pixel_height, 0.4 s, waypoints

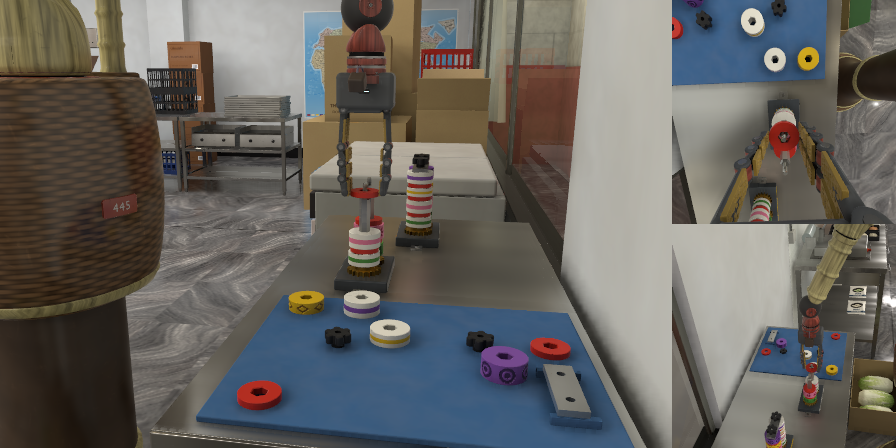R 49 183 999, 0 100 0, -98 0 17, 47. Base. Camera 361, 0 25 97, 100 0 0

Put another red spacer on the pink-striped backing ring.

R363203142500500500491 B500500500
